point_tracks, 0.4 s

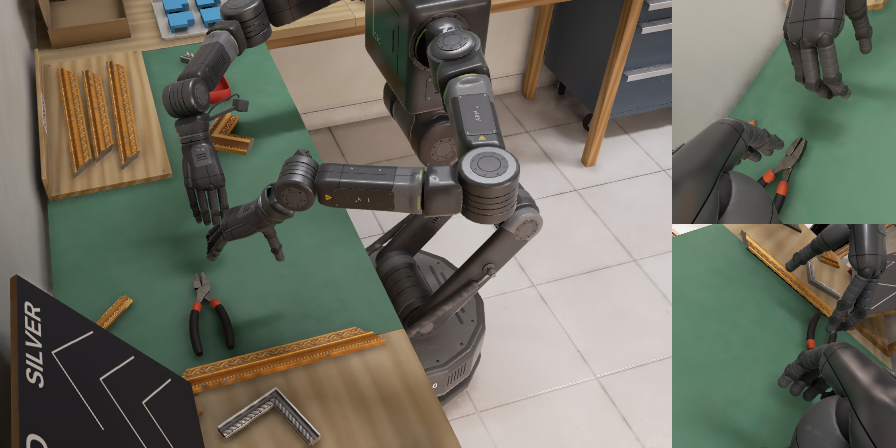R -240 -36 1542, 1 73 69, 32 65 -69, 60, tips 15 9 124, 21 84 126, 4 84 125, -13 85 121, -28 87 109. L -161 50 1410, -1 73 69, 98 14 -15, 96, tips 15 12 123, 20 -104 125, 4 -106 125, -12 -107 122, -28 -104 102. Base. Camera 1109, 0 -73 -69
0: (208.8, 158.0, 1.460)
1: (211.7, 192.6, 1.570)
2: (220.1, 217.7, 1.514)
3: (0.015, 0.009, 0.124)
4: (0.021, 0.084, 0.126)
5: (0.004, 0.084, 0.125)
6: (-0.013, 0.085, 0.121)
7: (-0.028, 0.087, 0.109)
10: (242.2, 201.4, 1.328)
11: (277.8, 254.8, 1.402)
12: (217.2, 245.3, 1.419)
13: (0.015, 0.012, 0.123)
14: (0.020, -0.104, 0.125)
15: (0.004, -0.106, 0.125)
16: (-0.012, -0.107, 0.122)
17: (-0.028, -0.104, 0.102)
base: (0.000, 0.000, 0.000)

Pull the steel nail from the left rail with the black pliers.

0: (209.0, 158.4, 1.459)
1: (211.9, 192.9, 1.569)
2: (220.4, 218.0, 1.514)
3: (0.015, 0.009, 0.125)
10: (242.4, 201.9, 1.327)
11: (277.9, 255.1, 1.401)
12: (217.3, 245.6, 1.418)
14: (0.021, -0.106, 0.125)
15: (0.004, -0.105, 0.125)
17: (-0.028, -0.105, 0.102)
base: (0.000, 0.098, 0.003)
